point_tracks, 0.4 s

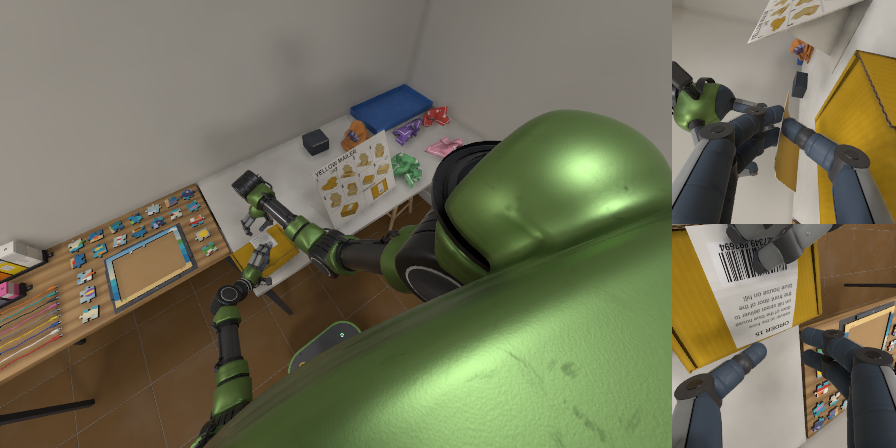R -314 22 889, -41 68 60, -71 17 -68, 32, tips 0 -25 146, 12 24 147, -12 24 146. L -263 94 874, 34 -82 46, 8 51 85, 0, tips 0 5 143, 12 -7 146, -12 -7 146. Base. Camera 948, 0 -50 -86
0: (261.4, 206.3, 0.817)
1: (260.9, 227.3, 0.907)
2: (248.3, 229.8, 0.872)
3: (0.000, -0.025, 0.146)
4: (0.012, 0.024, 0.147)
5: (-0.012, 0.024, 0.146)
10: (250.5, 276.5, 0.818)
11: (267.4, 248.6, 0.882)
12: (265.6, 246.4, 0.865)
13: (0.000, 0.005, 0.143)
14: (0.012, -0.007, 0.146)
15: (-0.012, -0.007, 0.146)
base: (0.000, 0.000, 0.000)

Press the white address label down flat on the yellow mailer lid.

0: (258.4, 213.2, 0.831)
1: (258.1, 233.2, 0.922)
2: (245.6, 235.9, 0.886)
3: (0.000, -0.025, 0.145)
10: (250.2, 274.7, 0.830)
11: (267.3, 247.9, 0.897)
12: (264.7, 245.3, 0.881)
13: (0.000, -0.005, 0.138)
14: (0.012, 0.004, 0.141)
15: (-0.012, 0.003, 0.141)
